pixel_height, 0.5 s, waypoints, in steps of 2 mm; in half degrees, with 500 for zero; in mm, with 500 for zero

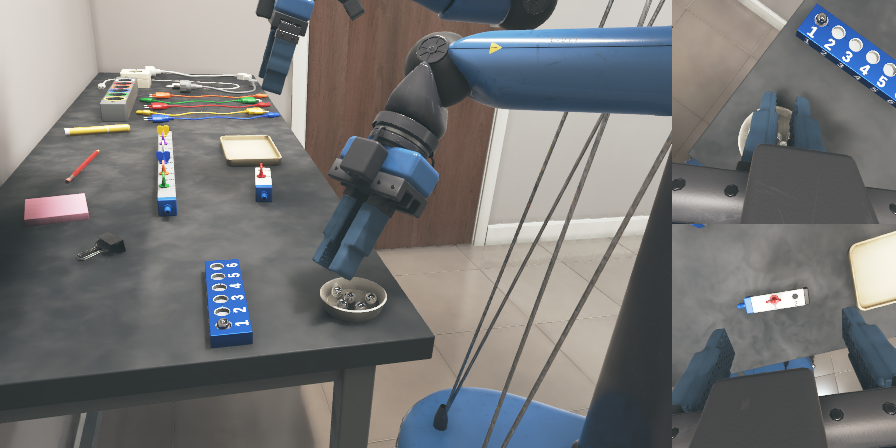R -90 134 832, -27 96 -4, -17 0 99, 94. L 15 250 476, -44 78 -44, -66 5 75, 15. Camera 1049, 2 40 91, 100 -6 0

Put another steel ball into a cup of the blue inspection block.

R270077457 L349259398498501500500
